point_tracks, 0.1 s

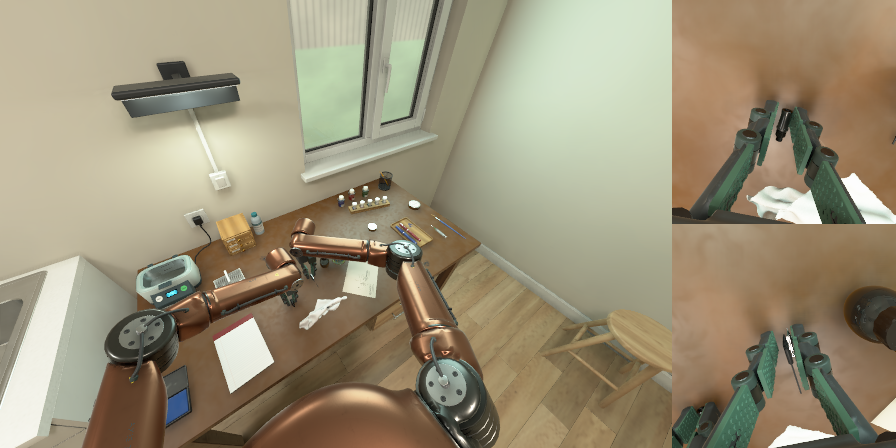R -116 218 999, 0 73 69, 84 -37 39, 19. L -183 306 908, -2 69 72, 85 -37 38, 20. Camera 1625, 0 -72 -70
0: (306.5, 254.9, 0.917)
1: (305.1, 273.8, 0.992)
2: (312.8, 269.8, 1.007)
10: (285.6, 283.8, 0.822)
11: (294.3, 296.2, 0.916)
12: (285.1, 301.1, 0.900)

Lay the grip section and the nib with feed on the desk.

0: (306.8, 254.9, 0.917)
1: (305.3, 273.8, 0.992)
2: (313.1, 269.8, 1.007)
10: (285.9, 283.8, 0.822)
11: (294.6, 296.1, 0.916)
12: (285.4, 301.1, 0.901)
